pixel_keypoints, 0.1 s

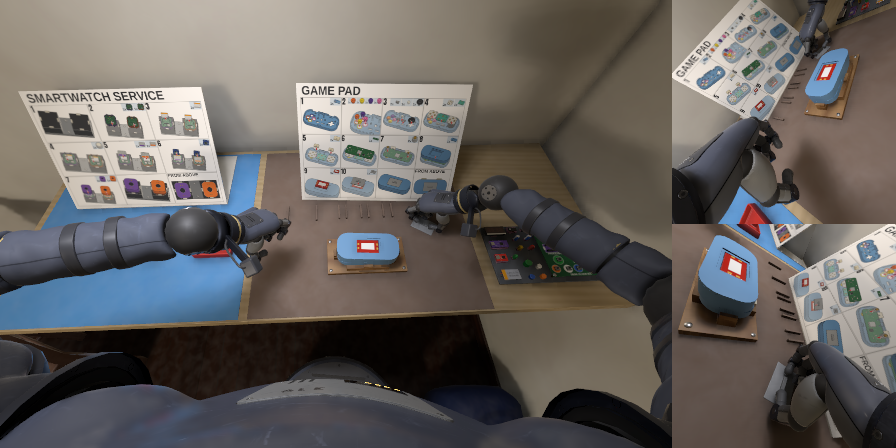R 239 3 767, 0 53 85, -85 -45 28, 14, tips 18 27 106, 18 67 108, 7 44 74, -10 40 66, -22 39 59. L -143 52 631, 0 53 85, -61 67 -42, 20, tips 17 -23 107, 17 -72 108, 6 -43 74, -10 -40 66, -21 -40 59. Base. Head 4 58. Camera 652, 0 -53 -85

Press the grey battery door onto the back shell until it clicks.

R599461501590503502581497499t500500500i500500500m500500500r500500500l500500500 L424489500t500500500i500499500m500500500r500500499l499500500 B500500500
